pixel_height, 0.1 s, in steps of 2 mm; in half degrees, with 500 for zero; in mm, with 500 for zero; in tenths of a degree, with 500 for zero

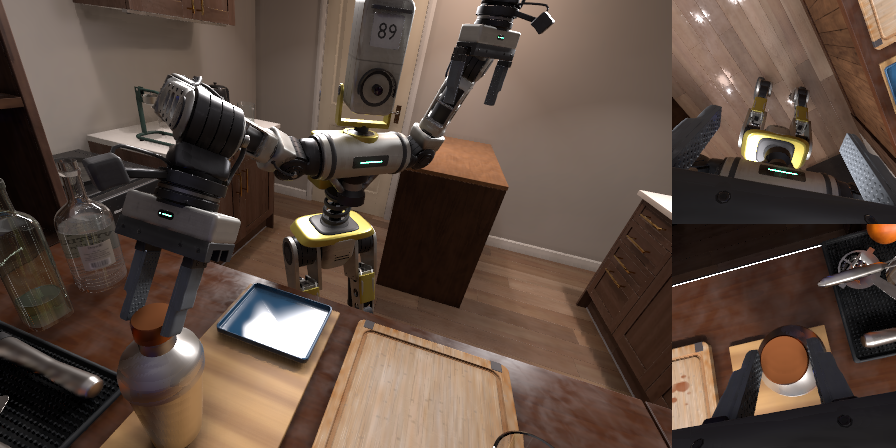R -163 267 246, -18 85 -50, -94 0 33, 42. L 281 62 685, 0 100 0, -88 0 -48, 110. Base. Camera 1465, 5 48 87, 99 -11 0

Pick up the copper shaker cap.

R153319596500500500490 L470097702 B500500500
